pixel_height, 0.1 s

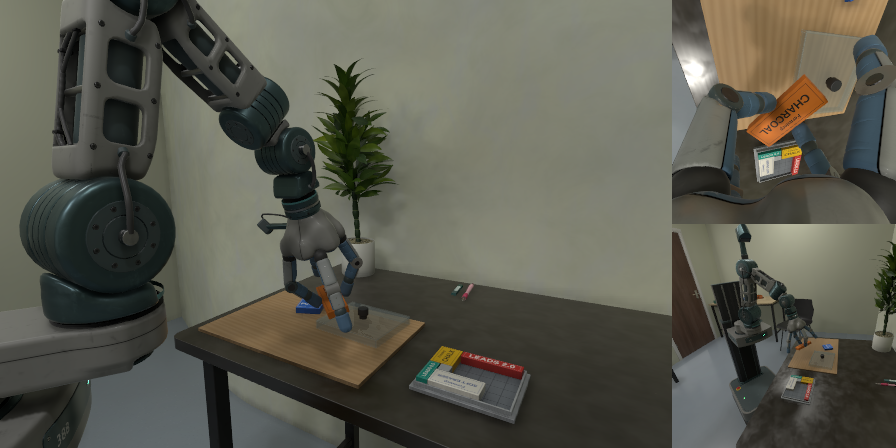R -17 240 670, 23 95 21, 94 -28 20, 33, tips 0 -25 157, 98 0 155, 0 27 157, -101 0 154. Camera 355, 0 17 99, 100 2 0

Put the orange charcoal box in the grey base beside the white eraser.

R363297116503521500485t500506497i500500500m500490496r503500501
